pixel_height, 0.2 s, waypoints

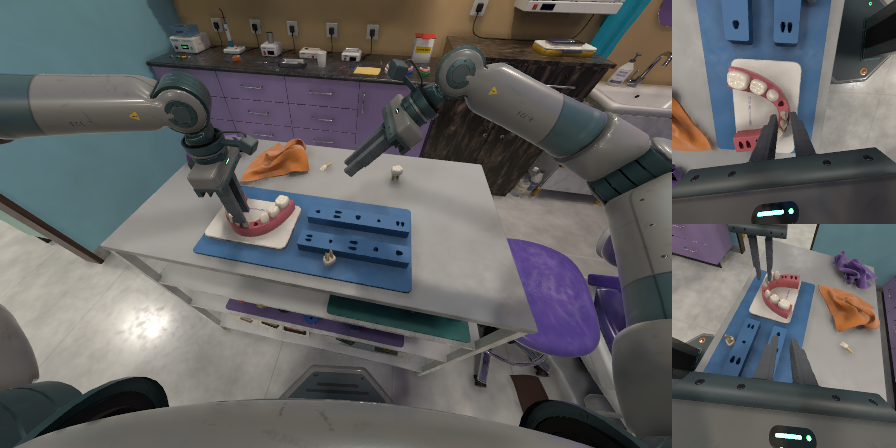R 36 325 446, -66 75 3, 5 0 100, 22. L -231 409 371, 1 100 2, 0 2 -100, 23. Base. Camera 511, 0 77 64, 100 0 0

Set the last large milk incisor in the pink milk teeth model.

R350165187500500500500 L239208117500500500500
